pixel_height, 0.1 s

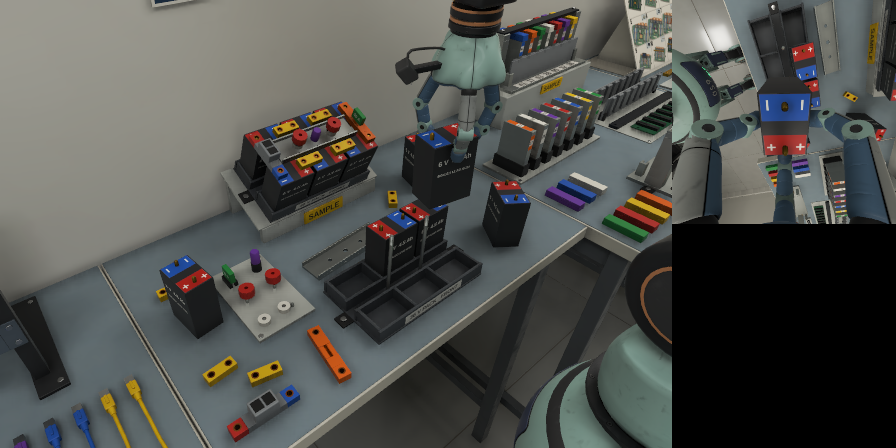R 162 321 591, 1 100 1, 10 -1 99, 43, tips 0 -31 145, 28 17 145, -21 13 143. Base. Camera 584, -1 62 79, 100 1 0

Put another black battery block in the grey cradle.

R446165242499477500485t500535481i461471469m533480474
